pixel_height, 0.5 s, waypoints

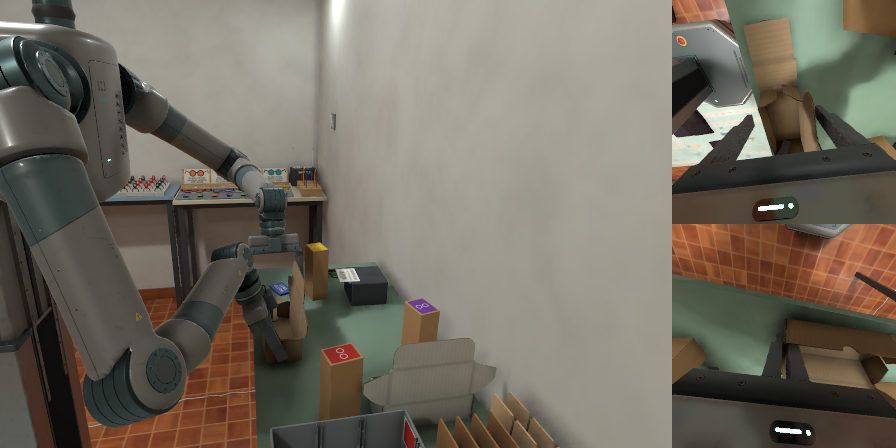R -113 591 819, 36 93 9, -25 0 97, 7. L -142 536 986, 9 94 -33, 97 0 25, 114. Base. Camera 619, 1 31 95, 100 -3 0

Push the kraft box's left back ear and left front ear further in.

R279352027500500500493 L274301061483500496500 B500500500
